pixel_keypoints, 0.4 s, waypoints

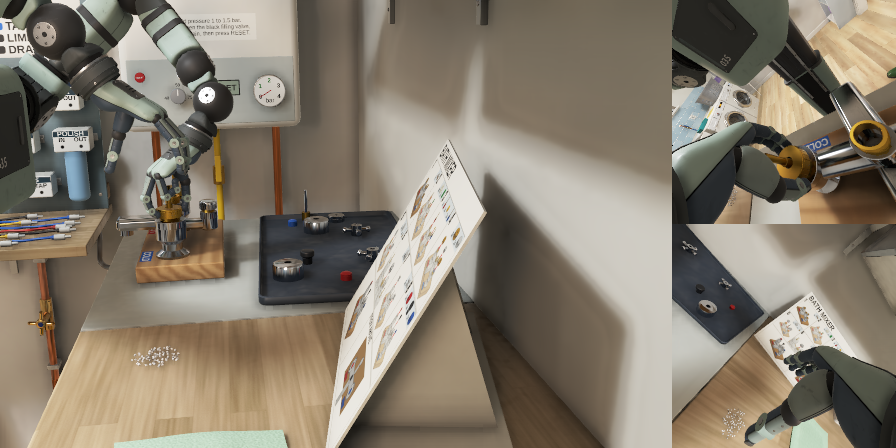R -253 -78 1019, 2 97 26, 100 -2 -1, 81, tips 13 -10 103, 18 89 104, 3 90 105, -11 90 102. L -292 -27 1336, 5 96 27, 81 -20 55, 42, tips 14 -12 105, 21 -67 105, 5 -67 105, -9 -34 49. Base. Camera 433, -2 -97 -26

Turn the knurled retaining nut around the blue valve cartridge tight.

R303276499273413499348411499 L327374499338467510329482487t499501500i500498500m500499500r500500504 B500500500
